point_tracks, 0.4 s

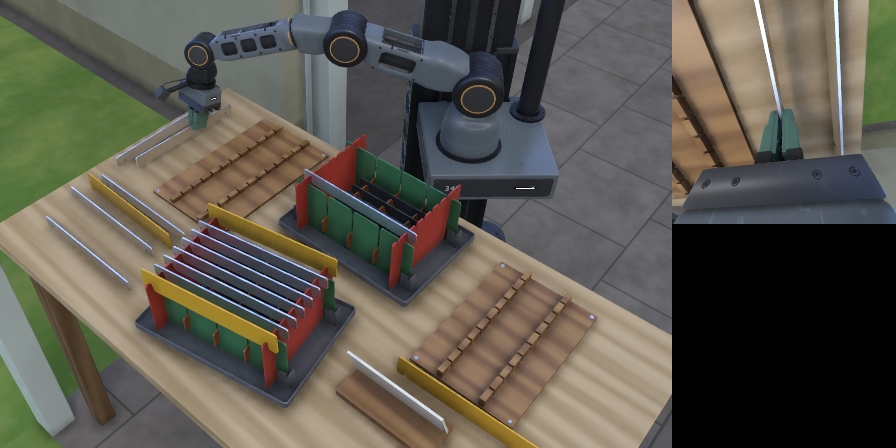R -338 -248 1797, -17 81 56, -73 -49 48, 3. Base. Camera 1952, 0 -70 -71
0: (200.2, 76.6, 1.729)
1: (200.0, 123.6, 1.791)
2: (194.0, 119.8, 1.802)
base: (0.000, 0.000, 0.000)

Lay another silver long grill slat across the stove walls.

0: (201.4, 73.3, 1.718)
1: (201.0, 120.6, 1.781)
2: (195.6, 117.2, 1.791)
